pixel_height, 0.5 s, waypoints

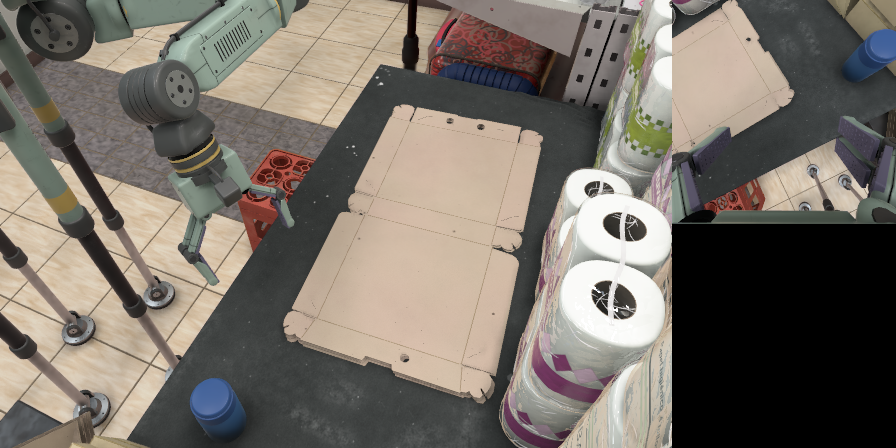R -159 607 459, 29 92 -26, -79 8 -61, 120. Camera 735, -5 77 64, 100 6 0

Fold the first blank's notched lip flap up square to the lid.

R324291068462450473500
